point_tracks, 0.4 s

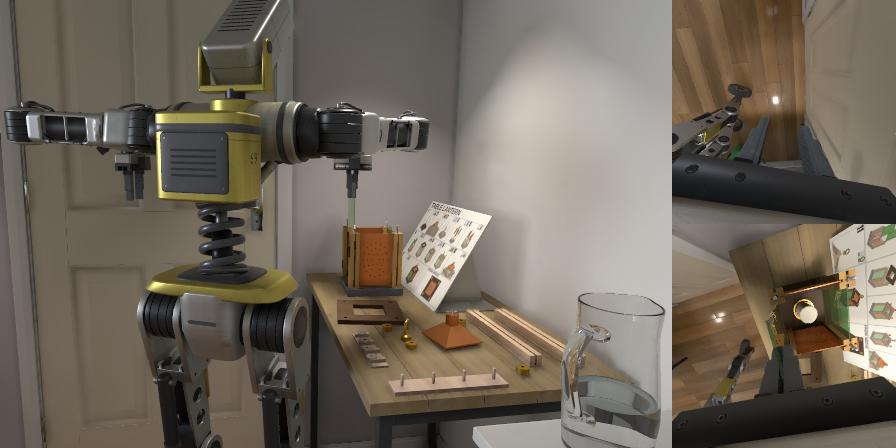R 48 -92 1459, -2 99 14, 99 0 13, 3. L -585 -82 1383, -2 99 15, 13 -14 98, 39. Base. Camera 1199, 2 -99 -14
0: (351.9, 153.6, 1.442)
1: (347.1, 193.1, 1.458)
2: (354.4, 193.2, 1.461)
10: (132.0, 153.0, 1.366)
11: (139.2, 193.8, 1.412)
12: (128.2, 195.5, 1.355)
base: (0.000, 0.000, 0.000)

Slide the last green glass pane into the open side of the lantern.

0: (351.6, 171.7, 1.449)
1: (347.3, 210.8, 1.465)
2: (353.7, 210.8, 1.468)
